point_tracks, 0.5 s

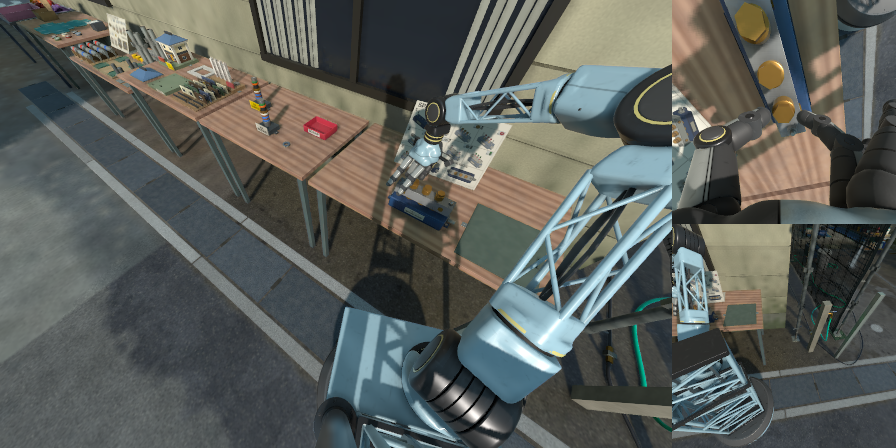R 327 -185 906, -1 58 81, -84 44 -32, 35, tips 0 -30 176, 30 124 157, 0 28 178, -30 122 159. Base. Camera 1626, 0 -57 -82
0: (425.7, 152.4, 0.808)
1: (420.7, 174.7, 0.915)
2: (410.8, 179.8, 0.897)
3: (0.000, -0.030, 0.176)
4: (0.030, 0.124, 0.157)
5: (0.000, 0.028, 0.178)
6: (-0.030, 0.122, 0.159)
base: (0.000, 0.000, 0.000)

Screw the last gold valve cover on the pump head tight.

0: (425.4, 153.1, 0.810)
1: (415.7, 174.4, 0.919)
2: (415.4, 181.2, 0.897)
3: (0.000, -0.022, 0.176)
5: (0.000, 0.020, 0.178)
6: (-0.030, 0.124, 0.157)
